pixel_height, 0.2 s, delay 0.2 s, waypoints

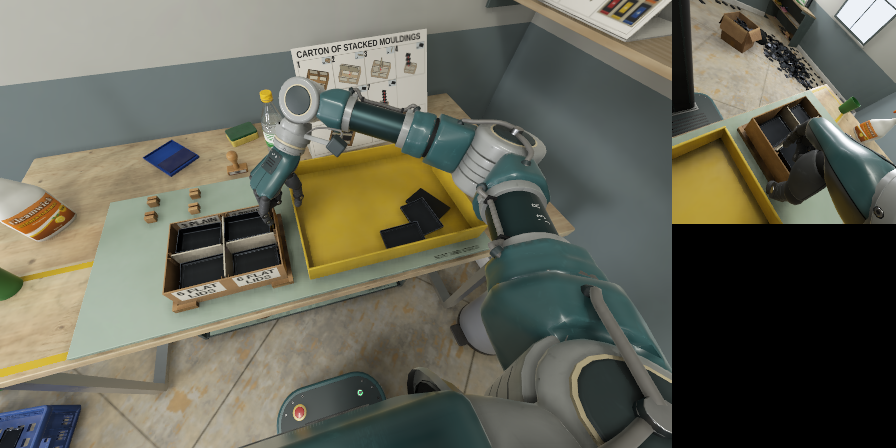R -112 443 337, 4 100 -2, -74 2 -67, 38, tips 15 11 125, 15 83 125, 6 43 74, -10 40 66, -21 39 60. Base. Camera 579, 0 83 56, 100 0 0

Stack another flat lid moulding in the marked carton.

R330209137498497503501t500499500i500501500m500500501r500500501l500500500 B500500501
